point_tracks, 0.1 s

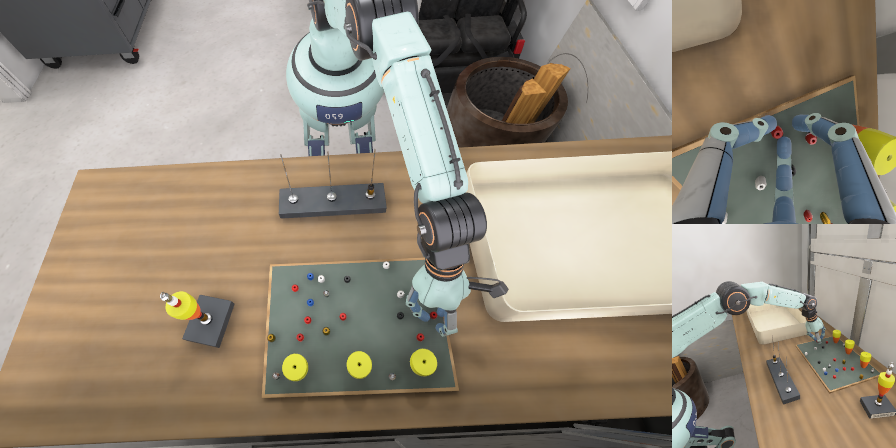R 194 181 643, 12 73 67, -73 53 -44, 22, tips 0 -18 146, 17 10 146, -16 10 146. Base. Camera 689, -4 -46 -89
0: (440.7, 277.9, 0.562)
1: (441.3, 309.3, 0.652)
2: (428.5, 323.4, 0.634)
3: (0.000, -0.018, 0.146)
4: (0.017, 0.010, 0.146)
5: (-0.016, 0.010, 0.146)
base: (0.000, 0.000, 0.000)

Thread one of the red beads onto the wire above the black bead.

0: (440.9, 277.7, 0.563)
1: (440.4, 310.3, 0.651)
2: (429.7, 322.0, 0.636)
3: (0.000, -0.016, 0.147)
4: (0.014, 0.008, 0.146)
5: (-0.013, 0.008, 0.146)
